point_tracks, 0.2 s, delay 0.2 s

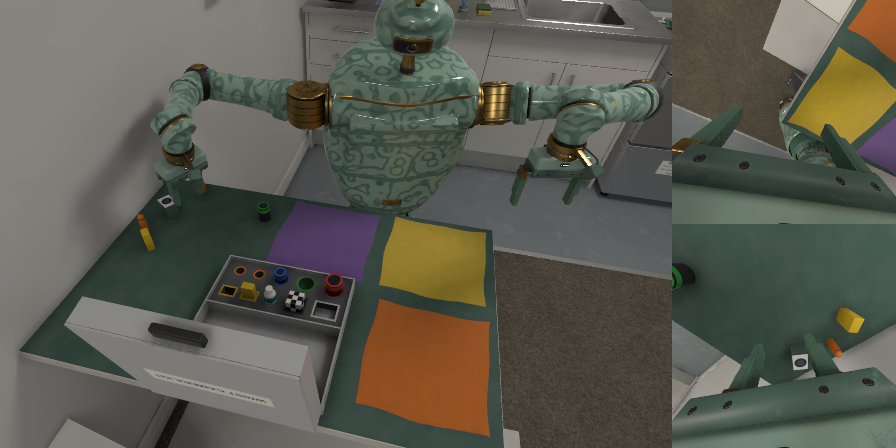R -376 -75 1066, -12 65 75, -65 52 -56, 56. L 454 -56 928, -1 73 68, -100 2 -4, 110. Base. Camera 798, 1 -73 -69
0: (179.5, 156.8, 0.976)
1: (199.3, 186.4, 1.087)
2: (174.0, 200.6, 1.044)
10: (561.0, 151.7, 0.846)
11: (511.4, 198.0, 0.925)
12: (569.0, 197.1, 0.930)
base: (0.000, 0.000, 0.000)

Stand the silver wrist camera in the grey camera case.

0: (155.8, 148.4, 1.007)
1: (178.6, 178.0, 1.117)
2: (151.9, 190.5, 1.079)
10: (560.8, 151.7, 0.846)
11: (511.2, 198.1, 0.925)
12: (568.9, 197.1, 0.930)
